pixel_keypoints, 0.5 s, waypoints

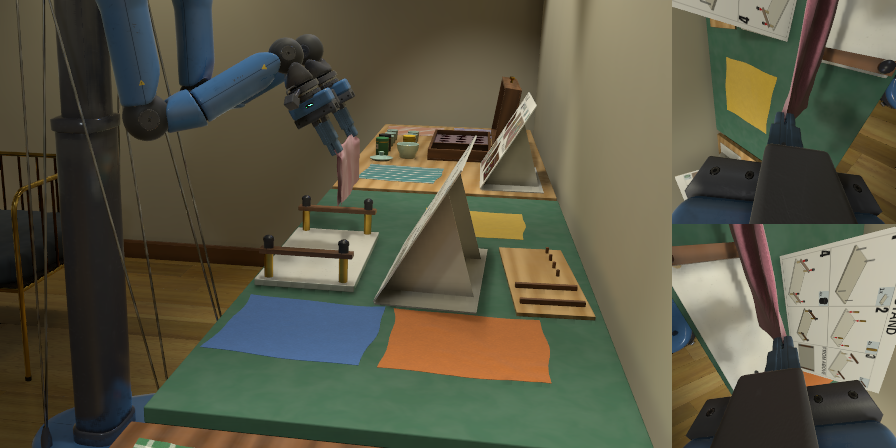R -1 -164 1765, 47 87 15, 87 -43 -26, 2. L 38 -223 1985, 47 87 15, -87 43 26, 2. Base. Camera 1338, 2 -97 -26

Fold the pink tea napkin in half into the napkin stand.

R472312500495388500502383501 L491297500511365500517360501 B491389502
